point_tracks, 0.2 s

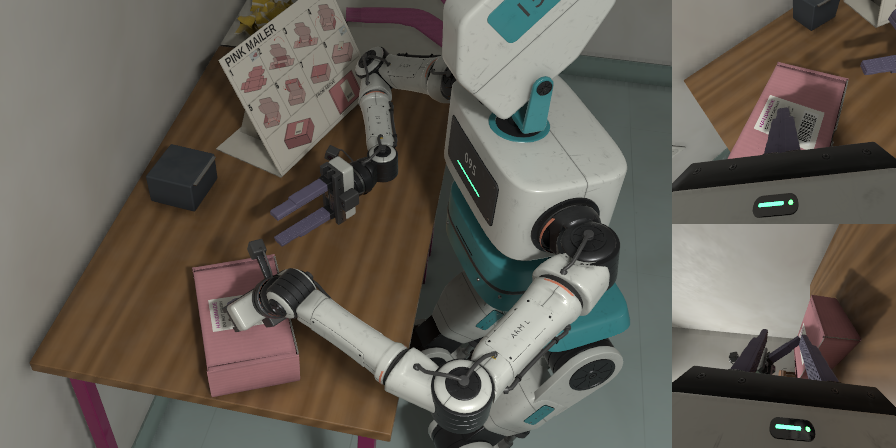R -104 4 1551, -77 49 -41, 6 69 72, 60. L -182 149 1492, -44 16 88, 75 -47 46, 0. Base. Camera 1247, 0 -71 -70
0: (329.0, 194.9, 1.600)
1: (277.6, 210.2, 1.522)
2: (282.2, 239.5, 1.580)
10: (258.7, 299.7, 1.386)
11: (239.6, 302.2, 1.497)
12: (230.7, 307.9, 1.487)
base: (0.000, 0.000, 0.000)

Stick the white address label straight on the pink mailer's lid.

0: (329.1, 193.7, 1.602)
1: (277.7, 208.7, 1.524)
2: (282.2, 238.0, 1.581)
10: (258.7, 301.7, 1.390)
11: (240.0, 304.3, 1.501)
12: (231.2, 310.0, 1.492)
